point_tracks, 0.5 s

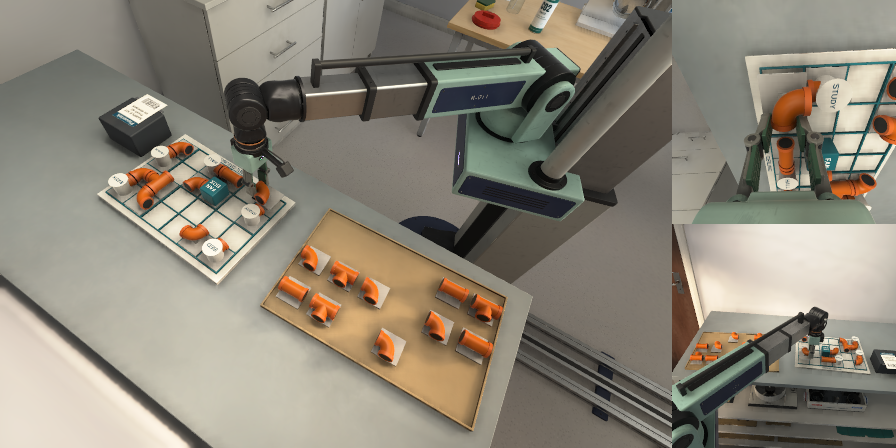R -188 -93 812, -9 55 83, -56 66 -50, 30. Base. Camera 711, 10 -55 -83
0: (251.0, 146.9, 0.712)
1: (263.5, 177.8, 0.824)
2: (249.3, 190.4, 0.799)
base: (0.000, 0.000, 0.000)

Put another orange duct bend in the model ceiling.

0: (252.5, 157.1, 0.738)
1: (262.8, 187.2, 0.847)
2: (252.3, 196.7, 0.827)
